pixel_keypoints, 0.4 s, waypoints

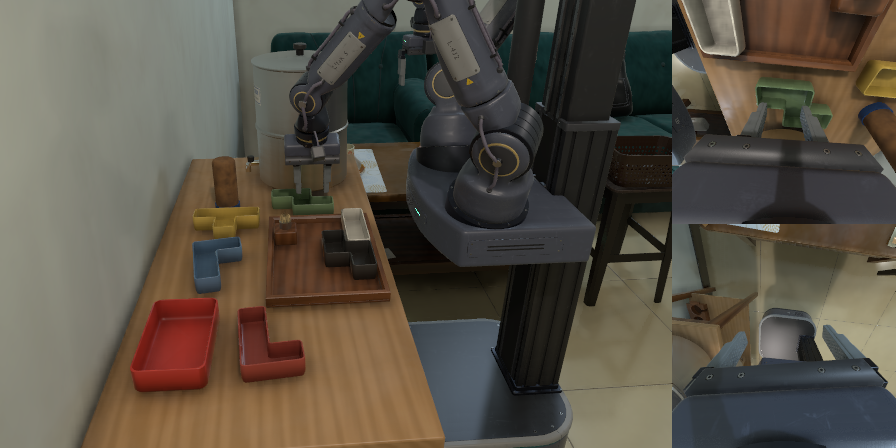R 242 -409 1594, 0 89 46, 96 -13 25, 110. L -51 -81 1216, -2 75 66, -100 4 -8, 48. Base. Camera 556, 0 -89 -46

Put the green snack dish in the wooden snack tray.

R587218500 L475396514 B500500500
